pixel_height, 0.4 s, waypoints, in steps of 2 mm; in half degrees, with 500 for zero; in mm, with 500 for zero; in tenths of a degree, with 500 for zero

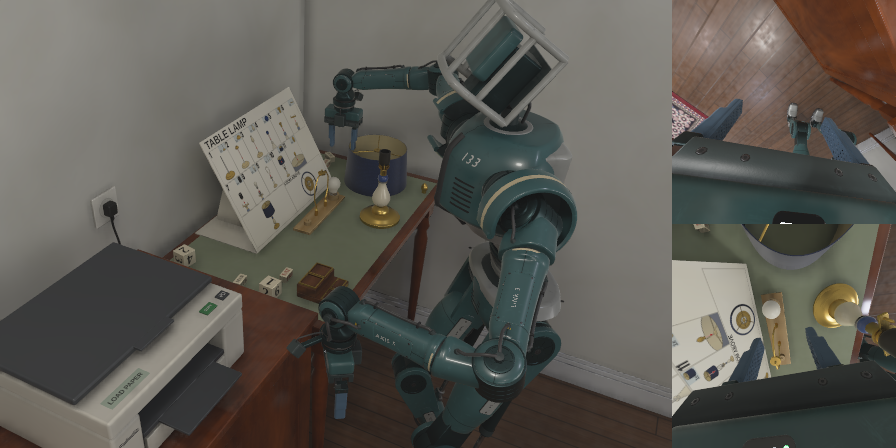R 57 946 1966, 1 100 0, 94 -1 -33, 59. L 37 1005 974, 0 100 -1, -13 1 99, 110. Base. Camera 1885, 2 54 84, 100 -4 0

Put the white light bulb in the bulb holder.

R333169417500453501500 L335388440 B500500500
